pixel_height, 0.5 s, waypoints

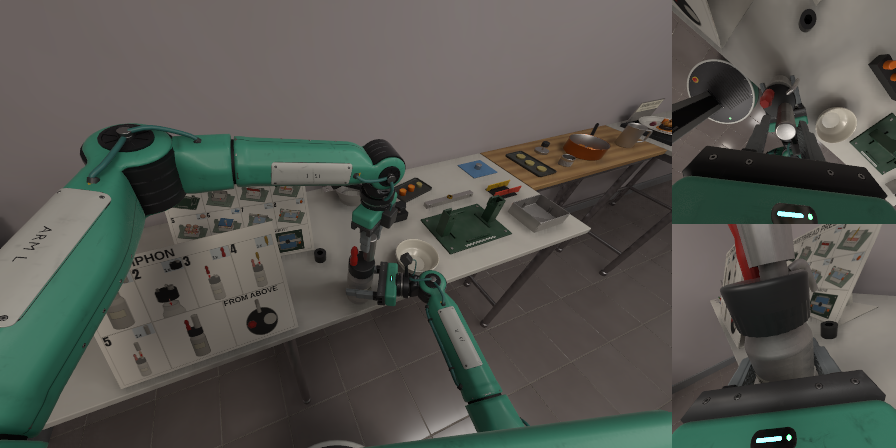R 47 636 426, -97 14 21, 21 0 98, 69. L 82 470 425, 0 100 1, 59 -1 81, 40. Base. Camera 705, 0 70 72, 100 0 0

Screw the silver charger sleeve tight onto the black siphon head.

R352279069500500500489 L370240234500500500477 B500500500
